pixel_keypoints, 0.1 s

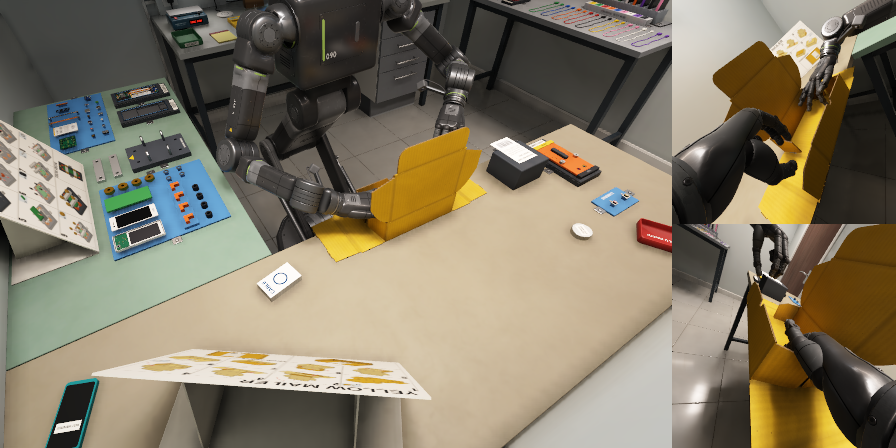R 94 -18 1011, 36 49 80, 92 -31 -23, 0, tips 54 105 74, 25 81 124, -4 128 123, -18 145 97, -39 124 84. L 288 -202 1042, -11 90 42, 31 -37 88, 32, tips 15 -23 124, 24 -70 125, 6 -71 126, -10 -40 66, -21 -39 60. Base. Camera 1524, -1 -69 -73

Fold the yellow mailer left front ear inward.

R519459511528494511535490511t502499500i500499500m500501500r500500500l499499501 L611316533600376532596379543t499500500i499500500m500501499r500500499l500500500 B500500500
